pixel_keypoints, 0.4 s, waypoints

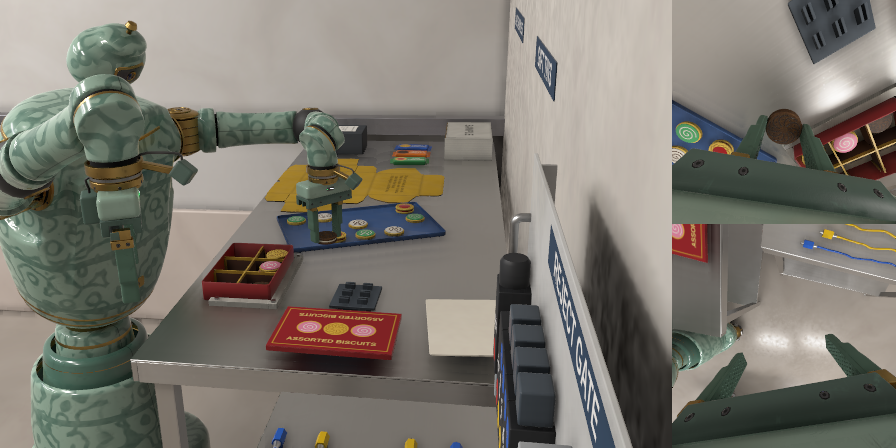R -266 63 944, 3 93 36, 26 34 -90, 110. L -22 21 1567, 4 94 35, -81 23 -53, 46. Base. Camera 651, -3 -94 -35

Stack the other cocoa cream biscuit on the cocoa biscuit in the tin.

R282440500 L433460440424549442449539441 B500500500
